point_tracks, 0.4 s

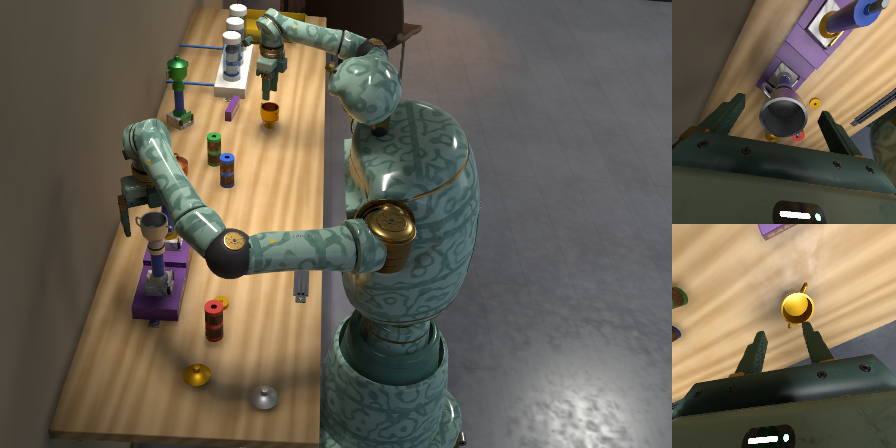R -195 -391 2221, -9 77 63, 31 -58 75, 50. L -383 0 1586, -8 77 63, 90 -21 38, 102. Base. Camera 1259, 9 -77 -63
0: (270.3, 53.4, 2.146)
1: (264.4, 95.8, 2.195)
2: (273.2, 85.3, 2.248)
10: (149.3, 177.0, 1.510)
11: (181.7, 217.2, 1.609)
12: (124.1, 229.4, 1.563)
base: (0.000, 0.000, 0.000)

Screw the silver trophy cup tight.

0: (270.3, 53.4, 2.146)
1: (264.4, 95.9, 2.195)
2: (273.2, 85.3, 2.248)
10: (150.3, 178.3, 1.512)
11: (171.9, 209.3, 1.632)
12: (135.4, 240.1, 1.544)
